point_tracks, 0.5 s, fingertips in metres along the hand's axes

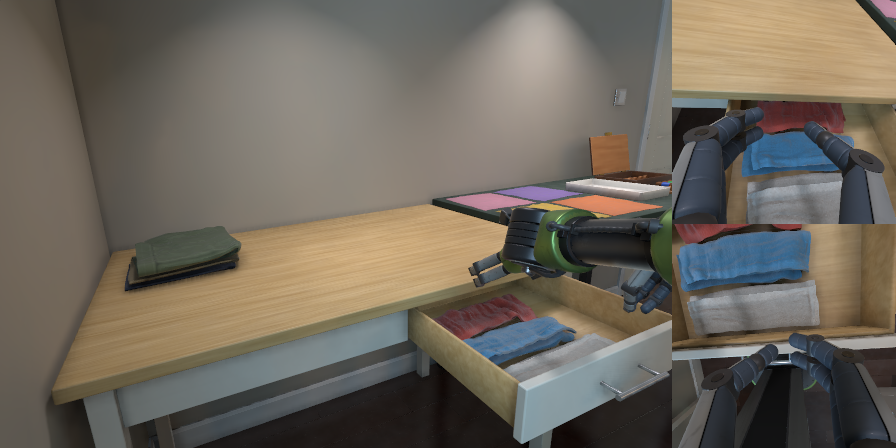R 533 139 666, -11 89 44, 92 -8 39, 12, tips 0 -15 145, 12 14 147, -12 14 147. L 309 95 736, -14 40 91, 95 -20 24, 44, tips 0 31 145, 12 -30 147, -12 -30 147. Base. Camera 1184, -5 -96 -26
0: (669.8, 243.0, 0.613)
1: (630.0, 303.1, 0.660)
2: (640.9, 300.2, 0.672)
3 thumb: (0.000, -0.015, 0.145)
4 index: (0.012, 0.014, 0.147)
5 middle: (-0.012, 0.014, 0.147)
10: (530.2, 251.6, 0.627)
11: (506.4, 267.9, 0.744)
12: (478.5, 275.3, 0.729)
13 thumb: (0.000, 0.031, 0.145)
14 index: (0.012, -0.030, 0.147)
15 middle: (-0.012, -0.030, 0.147)
base: (0.000, 0.000, 0.000)

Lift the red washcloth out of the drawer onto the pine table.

0: (668.2, 242.6, 0.615)
1: (625.9, 303.4, 0.659)
2: (641.9, 298.7, 0.679)
3 thumb: (0.000, -0.025, 0.145)
4 index: (0.012, 0.024, 0.147)
5 middle: (-0.012, 0.024, 0.147)
10: (529.6, 252.3, 0.628)
11: (504.2, 269.1, 0.743)
12: (480.0, 275.2, 0.731)
13 thumb: (0.000, 0.026, 0.145)
14 index: (0.012, -0.025, 0.147)
15 middle: (-0.012, -0.025, 0.147)
